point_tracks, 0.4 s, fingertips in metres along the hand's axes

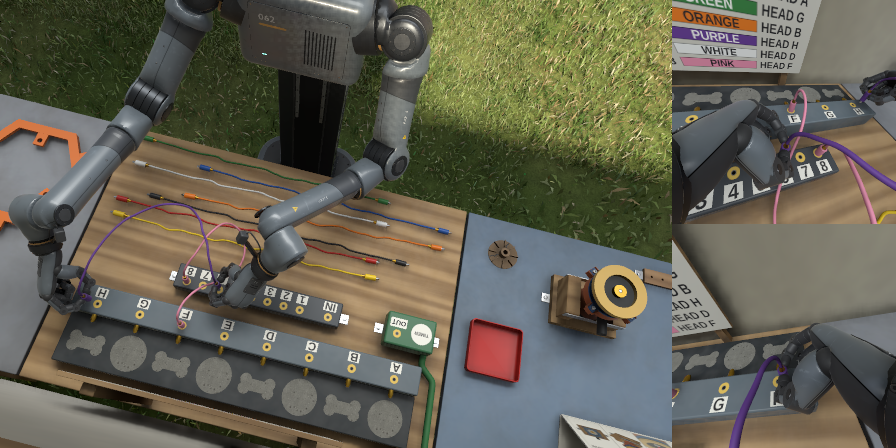R -557 167 1121, 56 53 63, -55 81 -20, 2, tips 17 31 107, 25 56 109, 6 45 63, -14 43 56. L -275 142 1160, -70 -2 71, 24 -95 21, 2, tips 17 -32 108, 25 -56 110, 6 -45 63, -14 -43 56. Base. Camera 1236, 9 -37 -92
0: (34.3, 272.8, 1.045)
1: (88.3, 293.7, 1.123)
2: (81.8, 302.1, 1.119)
3 thumb: (0.017, 0.031, 0.107)
4 index: (0.025, 0.056, 0.109)
5 middle: (0.006, 0.045, 0.063)
6 ring: (-0.014, 0.043, 0.056)
10: (245.7, 290.5, 1.074)
11: (217.1, 279.9, 1.162)
12: (214.4, 289.0, 1.157)
13 thumb: (0.017, -0.032, 0.108)
14 index: (0.025, -0.056, 0.110)
15 middle: (0.006, -0.045, 0.063)
16 ring: (-0.014, -0.043, 0.056)
base: (0.000, 0.000, 0.000)

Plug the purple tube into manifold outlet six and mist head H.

0: (42.3, 275.3, 1.052)
1: (94.8, 297.4, 1.128)
2: (89.0, 305.0, 1.123)
3 thumb: (0.019, 0.038, 0.105)
4 index: (0.024, 0.048, 0.103)
5 middle: (0.006, 0.045, 0.064)
10: (246.0, 292.1, 1.095)
11: (217.5, 281.9, 1.181)
12: (215.0, 290.2, 1.177)
13 thumb: (0.019, -0.040, 0.105)
14 index: (0.024, -0.047, 0.104)
16 ring: (-0.014, -0.044, 0.056)
